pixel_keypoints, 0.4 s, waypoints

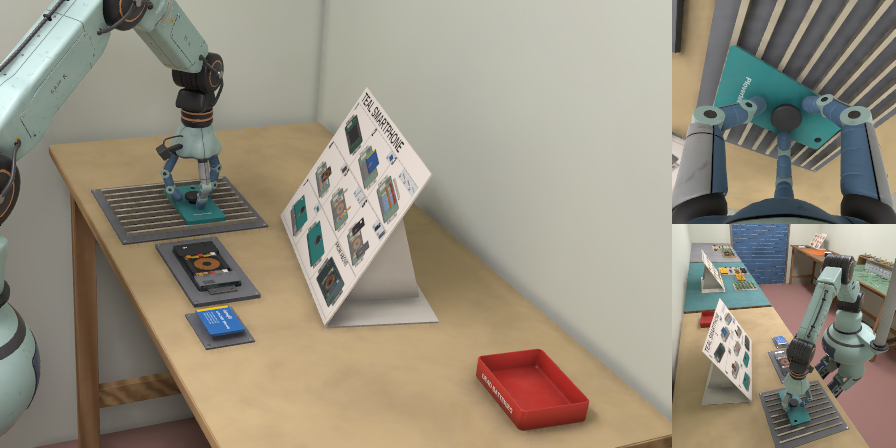R -270 -54 2148, -7 90 42, -41 -41 81, 48, tips 0 -32 146, 28 16 146, -28 16 146. Base. Camera 907, 7 -90 -42

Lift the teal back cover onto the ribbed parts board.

R361367499365463500355445498t500503500i497498499m504497499
